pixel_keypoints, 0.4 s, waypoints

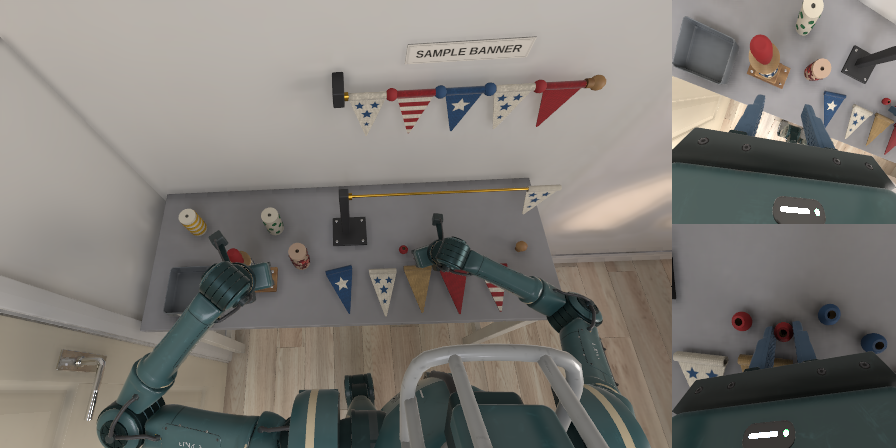R 250 80 1025, -7 6 100, 95 -30 8, 25. L -181 114 782, -2 8 100, 98 -21 4, 52. Base. Camera 990, -5 -42 -91

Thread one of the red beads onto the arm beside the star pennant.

R602542496584542498591539496 L403583501 B499500500
